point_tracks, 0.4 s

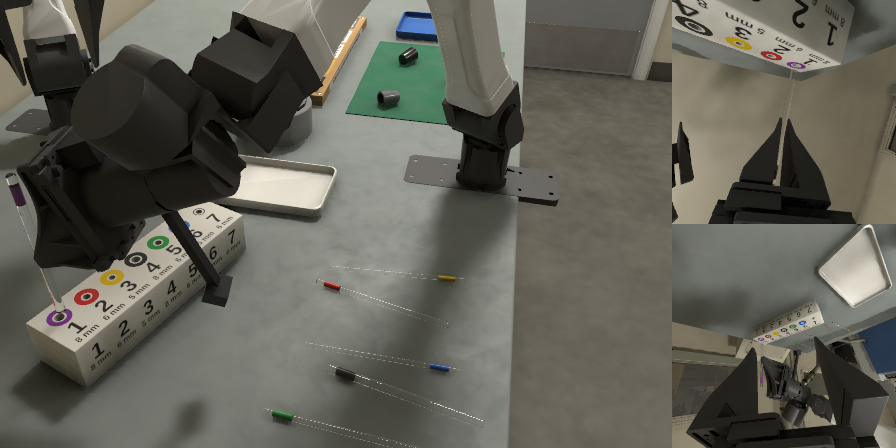R -300 -171 716, 32 93 16, 80 -35 48, 75. L -243 28 567, -92 21 34, -15 60 -78, 7. Camera 491, 0 -79 -61
0: (13.1, -47.0, 0.697)
1: (11.4, 75.2, 0.693)
2: (99.9, 54.1, 0.739)
10: (166.4, 225.3, 0.526)
11: (42.1, 265.6, 0.556)
12: (57.3, 245.4, 0.577)

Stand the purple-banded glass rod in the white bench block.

0: (13.1, -47.0, 0.697)
1: (11.5, 75.2, 0.693)
2: (100.0, 54.0, 0.739)
10: (166.7, 235.8, 0.531)
11: (44.0, 271.2, 0.563)
12: (55.3, 256.1, 0.579)
